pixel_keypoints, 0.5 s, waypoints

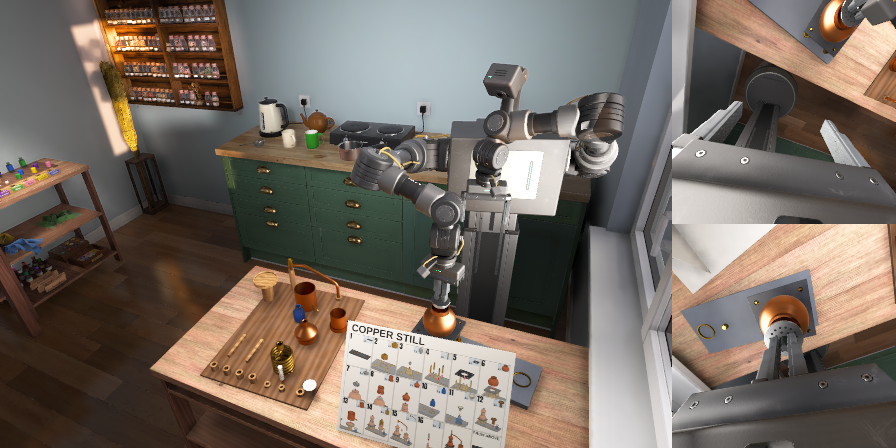R 308 211 1289, 7 86 51, -79 -26 56, 11. L 446 -17 1334, 7 86 51, -96 -7 25, 110. Base. Camera 1079, -7 -86 -51

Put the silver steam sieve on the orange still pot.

R605560504606610506599607502 L649437500 B500500500
